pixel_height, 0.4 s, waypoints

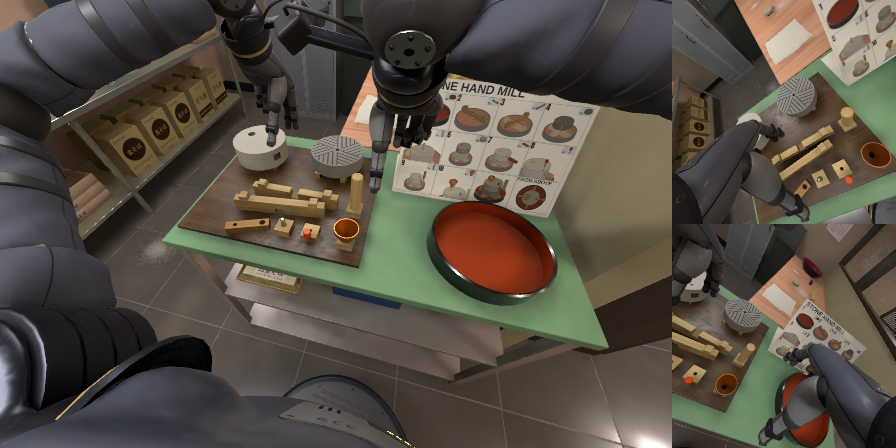R 74 225 308, 0 100 0, 34 0 94, 96, tips 15 -12 123, 23 106 124, 6 106 125, -10 40 66, -21 39 60. L -103 253 439, -4 97 -26, -17 -26 -95, 96, tips 15 12 123, 23 -106 124, 6 -106 125, -10 -40 66, -21 -39 60. Base. Head 20 51. Camera 529, 0 78 63, 100 0 0

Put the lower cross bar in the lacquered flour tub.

R384158305t500500500i499500500m499500500r500500500l500500500 L282130276t500500500i499500500m500500500r500500500l500500500 B500500614
